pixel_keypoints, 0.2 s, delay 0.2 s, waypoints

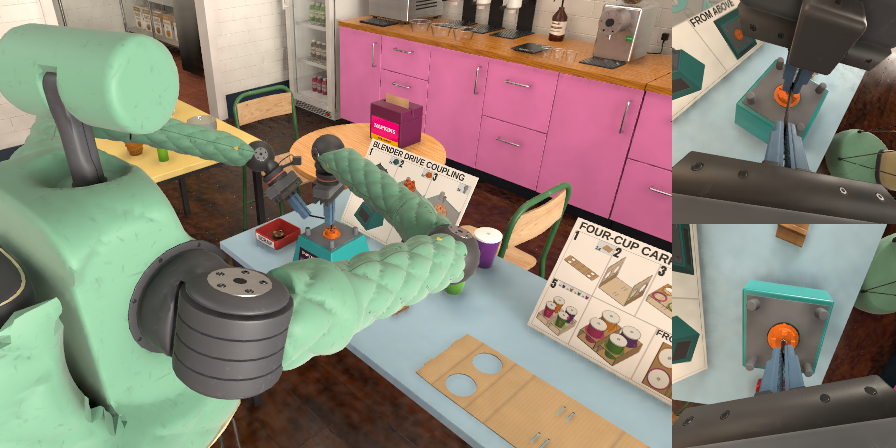R -18 -14 1526, 1 86 52, -41 47 -78, 5. L -88 -30 1553, 62 77 14, -40 47 -79, 4. Base. Camera 946, -1 -86 -51

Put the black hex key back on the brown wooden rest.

R492436500493490498492494502 L438439489464492489469480501 B500500500
